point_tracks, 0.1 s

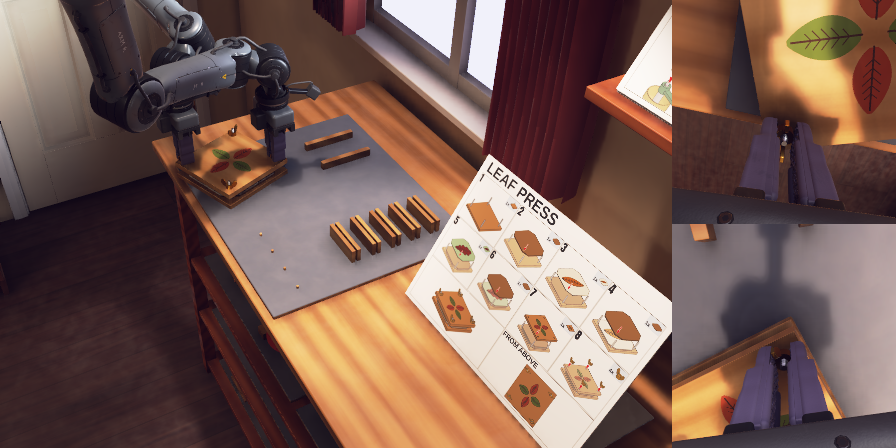R -129 -153 1651, 0 76 65, 52 56 -65, 13. L -321 -146 1640, -1 76 65, 52 55 -65, 14. Base. Camera 1024, 1 -76 -65
0: (271.9, 103.1, 1.573)
1: (271.3, 147.5, 1.661)
2: (278.6, 155.2, 1.640)
10: (177.2, 105.7, 1.563)
11: (187.3, 158.3, 1.629)
12: (181.1, 150.4, 1.651)
base: (0.000, 0.000, 0.000)

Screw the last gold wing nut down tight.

0: (271.5, 103.5, 1.573)
1: (267.2, 144.2, 1.673)
2: (281.9, 159.4, 1.630)
10: (176.8, 106.6, 1.564)
11: (190.1, 162.7, 1.621)
12: (177.9, 147.2, 1.663)
